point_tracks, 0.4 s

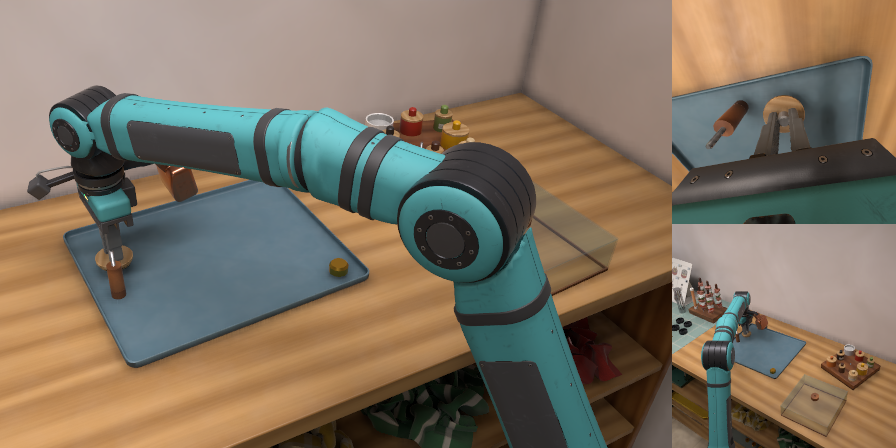R -350 40 1119, -4 81 59, -55 -51 66, 15. Base. Camera 748, 4 -81 -59
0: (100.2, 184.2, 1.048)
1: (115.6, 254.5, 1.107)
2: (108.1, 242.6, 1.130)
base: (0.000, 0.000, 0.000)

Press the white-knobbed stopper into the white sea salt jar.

0: (128.8, 122.2, 1.032)
1: (141.1, 194.5, 1.096)
2: (136.3, 188.3, 1.109)
